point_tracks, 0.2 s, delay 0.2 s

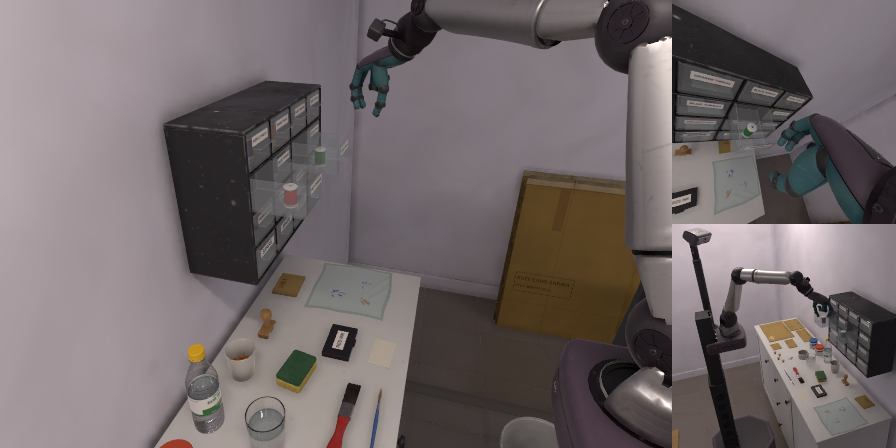R 69 -254 891, -9 83 56, -60 -49 63, 38, tips 15 20 124, 24 73 125, 6 74 125, -10 40 66, -21 39 59. Camera 818, 2 -87 -49
0: (375.1, 46.2, 0.824)
1: (376.0, 109.7, 0.872)
2: (358.4, 101.3, 0.909)
3: (0.015, 0.020, 0.124)
4: (0.024, 0.073, 0.125)
5: (0.006, 0.074, 0.125)
6: (-0.010, 0.040, 0.066)
7: (-0.021, 0.039, 0.059)

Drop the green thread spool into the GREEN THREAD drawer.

0: (382.2, 44.6, 0.817)
1: (382.9, 108.7, 0.864)
2: (365.0, 100.4, 0.901)
3: (0.015, 0.021, 0.124)
4: (0.023, 0.074, 0.125)
